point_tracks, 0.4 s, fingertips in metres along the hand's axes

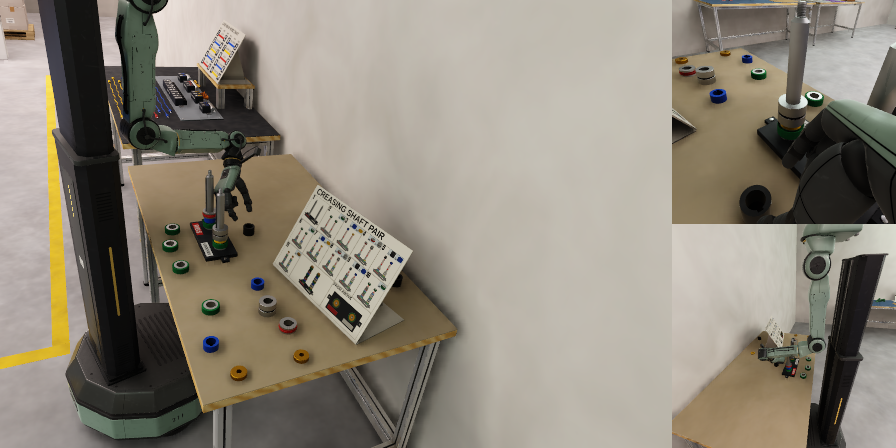R -333 -43 1705, 35 91 25, -48 40 -79, 38, tips 19 17 149, 19 96 150, 8 52 89, -13 48 80. Base. Camera 947, 13 -85 -51
0: (226.9, 179.2, 1.675)
1: (245.7, 207.7, 1.727)
2: (235.3, 213.9, 1.682)
3 thumb: (0.019, 0.017, 0.149)
4 index: (0.019, 0.096, 0.150)
5 middle: (0.008, 0.052, 0.089)
6 ring: (-0.013, 0.048, 0.080)
base: (0.000, 0.000, 0.000)

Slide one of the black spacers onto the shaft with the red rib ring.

0: (230.8, 187.5, 1.686)
1: (248.5, 216.3, 1.733)
2: (239.4, 221.7, 1.695)
3 thumb: (0.019, 0.022, 0.149)
4 index: (0.019, 0.090, 0.150)
5 middle: (0.008, 0.053, 0.089)
